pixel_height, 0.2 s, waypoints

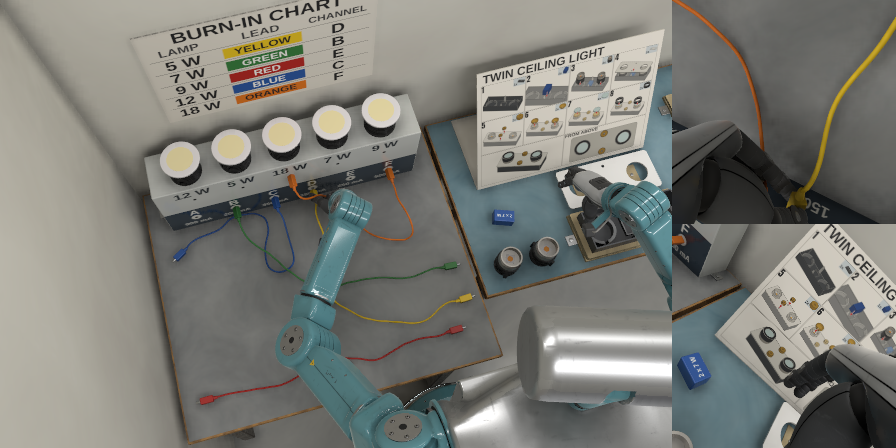R 489 1291 530, 2 100 -7, -27 8 96, 96, tips 15 -12 123, 21 106 124, 4 106 125. L -54 1393 597, -71 51 49, -67 -71 -24, 1, tips 15 -36 124, 17 -58 126, 7 -45 62. Base. Camera 1445, -1 93 36, 100 1 0

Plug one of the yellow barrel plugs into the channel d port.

R575206153 L314193054501500500499t503474489i503527488m500500500 B500500500
